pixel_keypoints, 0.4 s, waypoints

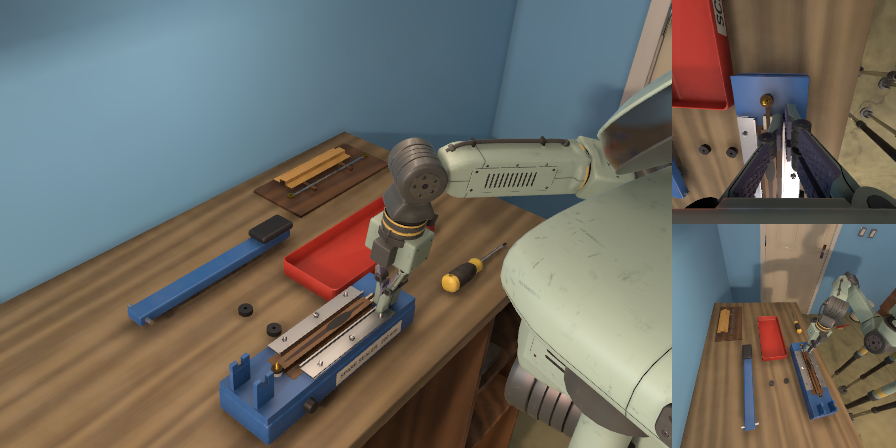R 77 114 1084, -14 76 64, 74 50 -44, 2. Base. Camera 793, 4 -82 -57

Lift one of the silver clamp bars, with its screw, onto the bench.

R558517502543600498550609499 B500500500
